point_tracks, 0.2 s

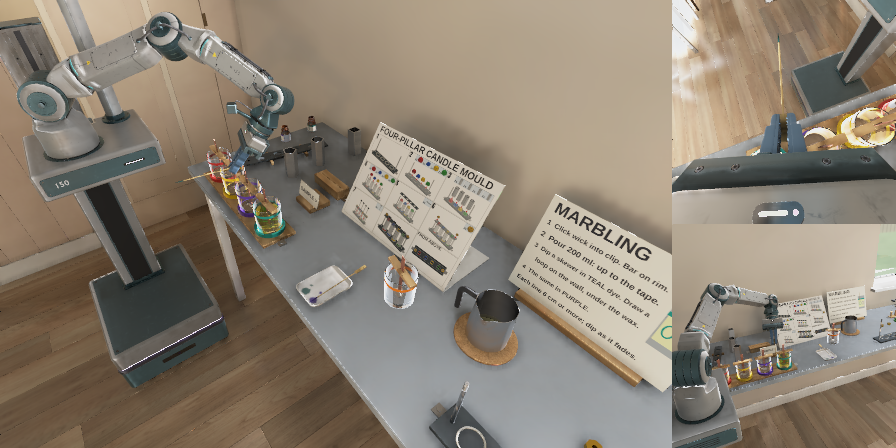R -282 -156 1072, -59 73 34, -32 -60 73, 8. Base. Camera 784, -2 -76 -65
0: (255.5, 131.3, 1.031)
1: (233.4, 169.0, 1.062)
2: (232.1, 164.0, 1.082)
base: (0.000, 0.000, 0.000)

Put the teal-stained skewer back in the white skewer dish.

0: (255.8, 131.5, 1.031)
1: (233.5, 168.5, 1.064)
2: (232.6, 164.9, 1.079)
base: (0.017, 0.000, 0.010)
